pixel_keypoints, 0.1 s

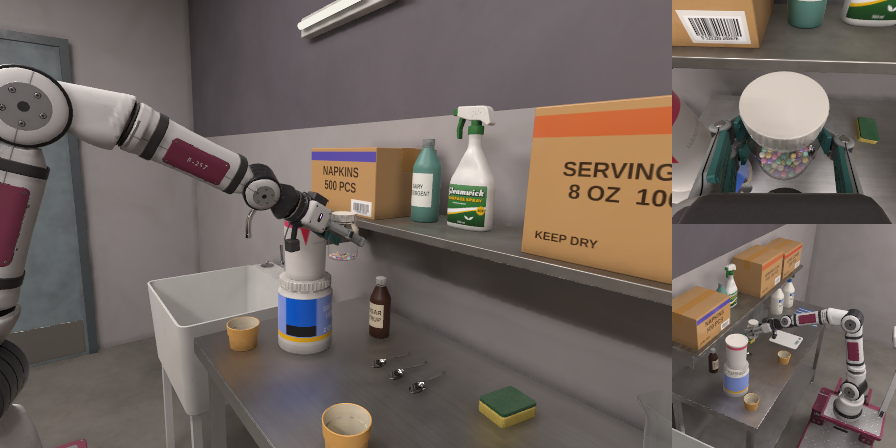R 24 30 874, 68 40 61, 61 15 -77, 65. Camera 1408, 2 -98 -17

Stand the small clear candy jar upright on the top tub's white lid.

R471447492497480491519486502
